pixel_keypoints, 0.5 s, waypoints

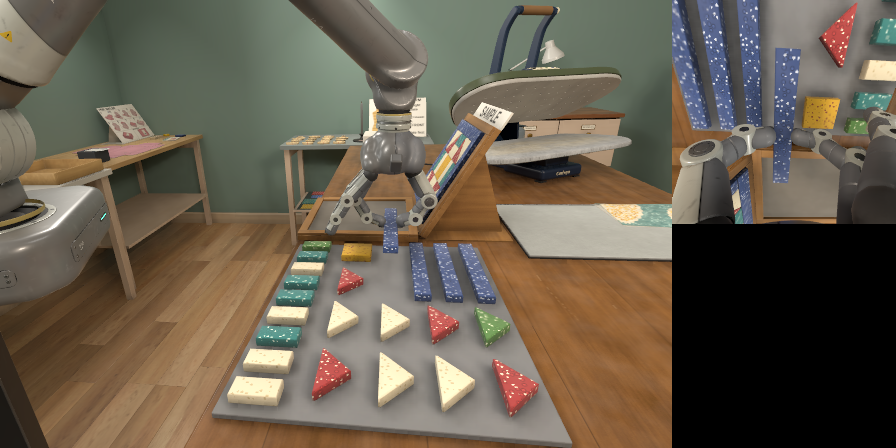R 102 1 733, 2 93 36, -99 -3 13, 18, tips 0 -22 158, 30 108 169, 0 19 160, -30 108 169. Base. Camera 340, -4 -93 -36

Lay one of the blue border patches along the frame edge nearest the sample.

R552388652556471645545471642t500502499i500499501m500496498r500500500 B500500500
